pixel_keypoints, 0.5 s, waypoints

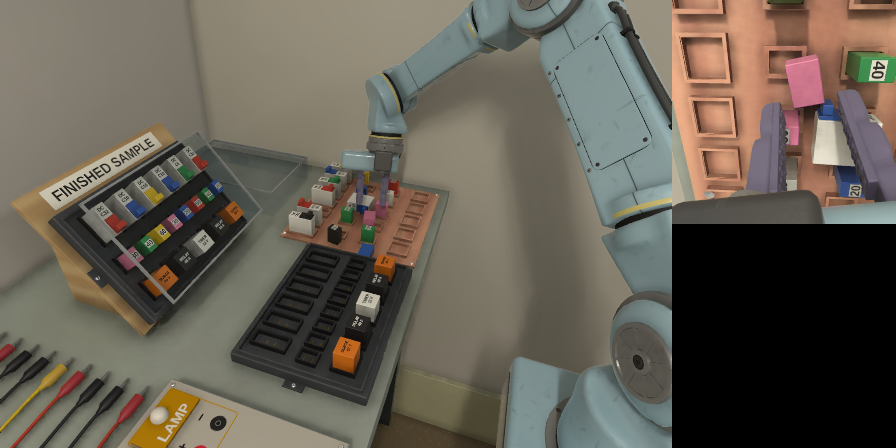R 83 -48 852, -8 96 26, -99 -11 10, 32. Base. Camera 1351, 1 -82 -57

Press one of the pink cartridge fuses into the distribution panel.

R546390509551485511527481510
